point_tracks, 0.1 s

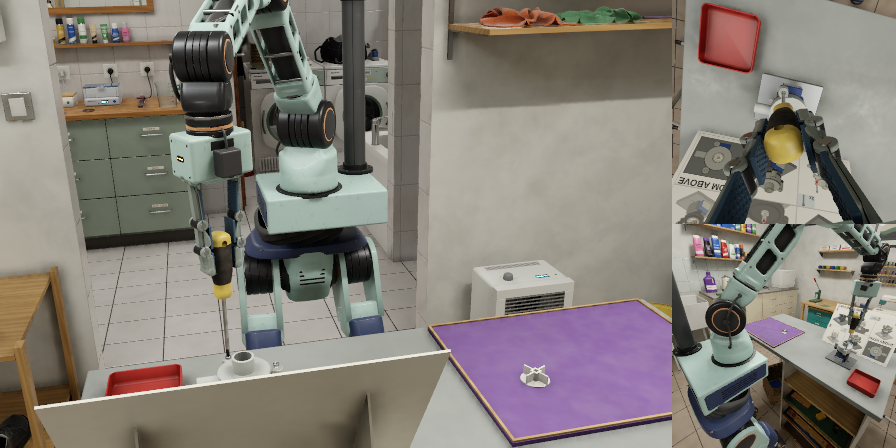R -167 46 961, 2 94 34, 76 -23 61, 31. Base. Camera 636, -2 -94 -34
0: (212.7, 174.5, 0.920)
1: (204.1, 259.4, 0.945)
2: (234.4, 250.2, 0.976)
base: (0.000, 0.000, 0.000)

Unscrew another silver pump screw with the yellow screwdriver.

0: (213.0, 176.6, 0.921)
1: (215.8, 259.2, 0.953)
2: (223.4, 254.2, 0.970)
